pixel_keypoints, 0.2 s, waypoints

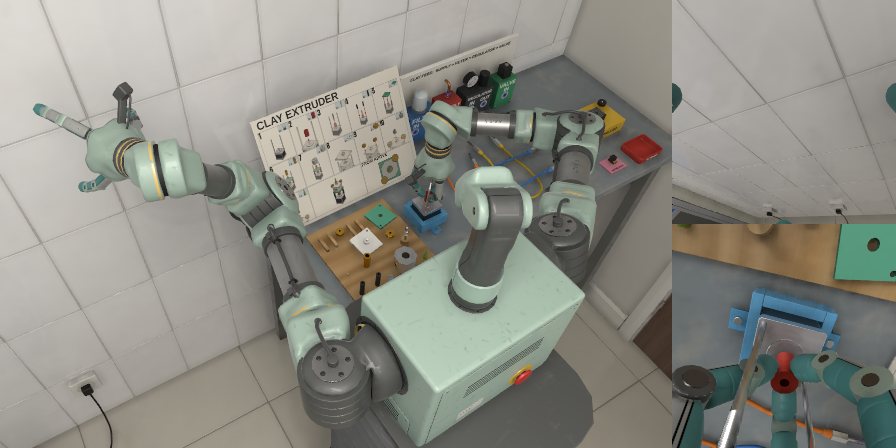R 232 -76 1525, -1 63 78, -27 -75 60, 12, tips 0 -13 146, 12 7 145, -13 8 146. L -403 -140 992, -70 -28 66, 68 -56 48, 142, tips 0 82 147, 71 -41 147, -71 -41 147. Base. Camera 1236, 1 -62 -78

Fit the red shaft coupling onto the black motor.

R598402501593458503590450498t499509495i487494493m515492491 L287392500 B500500500
